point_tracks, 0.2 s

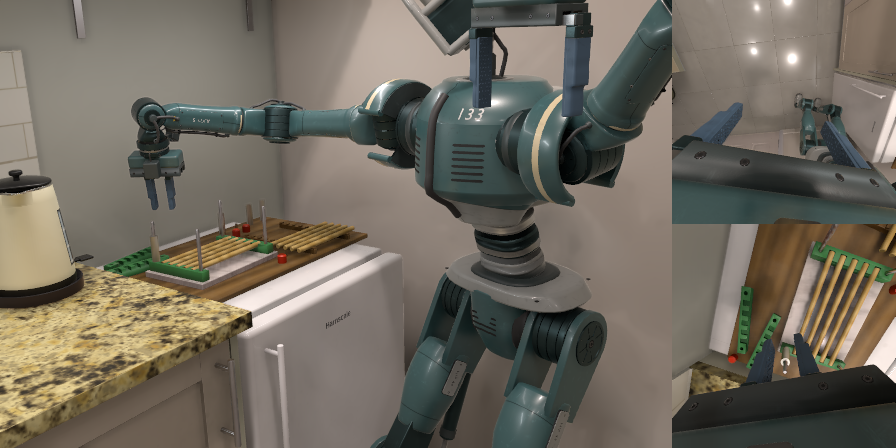R -389 -46 1598, 5 90 43, 100 -2 -7, 28. L 194 -128 733, 4 96 27, -56 -20 81, 110. Base. Camera 535, -4 -96 -27
0: (153.9, 152.2, 1.546)
1: (151.9, 202.8, 1.600)
2: (172.8, 202.3, 1.596)
10: (527.2, -23.8, 0.701)
11: (478.0, 95.3, 0.785)
12: (575.5, 103.1, 0.681)
base: (0.000, 0.000, 0.000)

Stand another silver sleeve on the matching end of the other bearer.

0: (166.9, 149.8, 1.598)
1: (163.7, 199.4, 1.649)
2: (185.1, 198.9, 1.645)
10: (527.4, -24.2, 0.701)
11: (478.2, 94.9, 0.786)
12: (575.7, 102.6, 0.681)
